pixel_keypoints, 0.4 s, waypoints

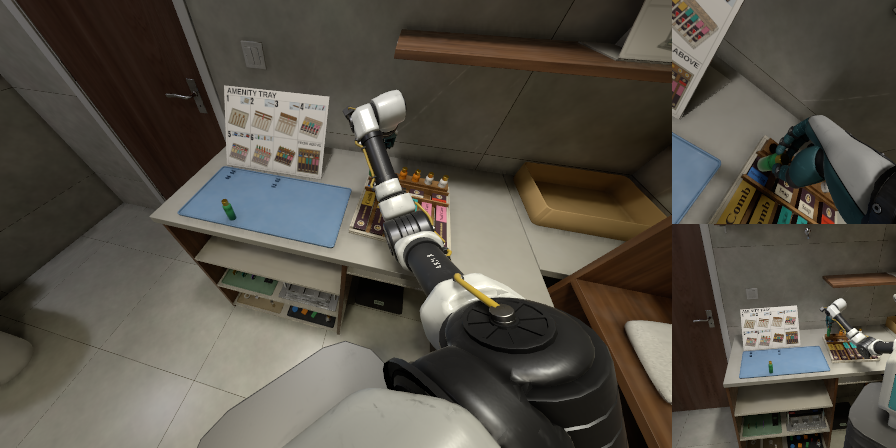R 132 -229 761, -3 65 76, 23 -73 64, 11, tips 15 32 125, 22 59 124, 3 59 123, -10 40 66, -22 39 59. Base. Head -32 47. Camera 579, 2 -65 -76

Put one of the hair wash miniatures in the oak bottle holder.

R544346498537401503538395494t500508498i499496499m500497498r500500500l500500500 B487491462
